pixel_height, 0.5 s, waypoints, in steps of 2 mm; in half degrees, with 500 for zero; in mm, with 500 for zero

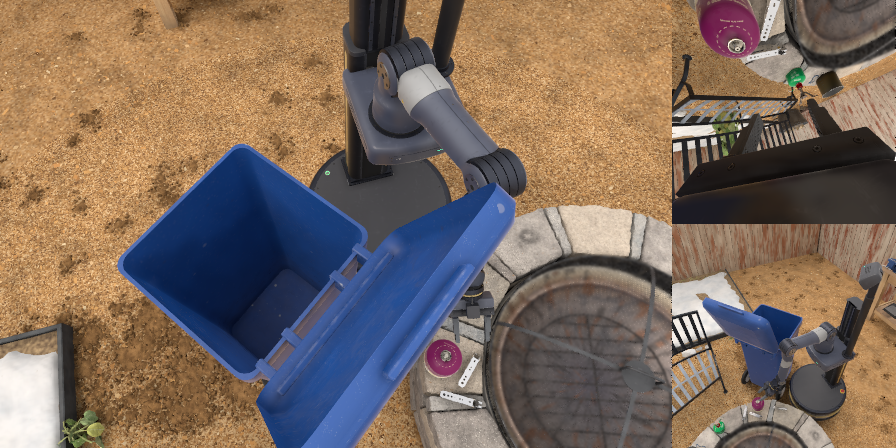R 326 1295 238, 10 65 -75, 99 -13 3, 66. Camera 1555, -3 91 40, 100 3 0

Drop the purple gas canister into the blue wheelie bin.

R449334069498525515500
